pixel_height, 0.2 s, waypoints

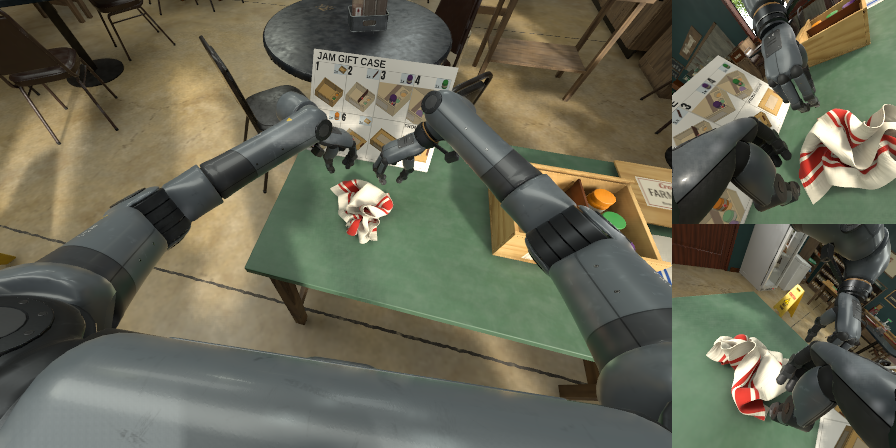R 155 564 501, 1 100 -1, -100 1 7, 26, tips 17 25 124, 25 68 125, 6 68 125, -13 41 66. L 11 558 544, -2 100 -1, -87 -2 -49, 31, tips 17 -22 123, 25 -68 124, 6 -69 124, -13 -40 66. Base. Head 8 58. Camera 666, 0 85 53, 100 0 0

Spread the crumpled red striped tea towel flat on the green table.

R387183071501500500499t500500500i500499500m500500500r500500500 L343171073501500499484t501492498i500502499m500503499r500500499 E500500
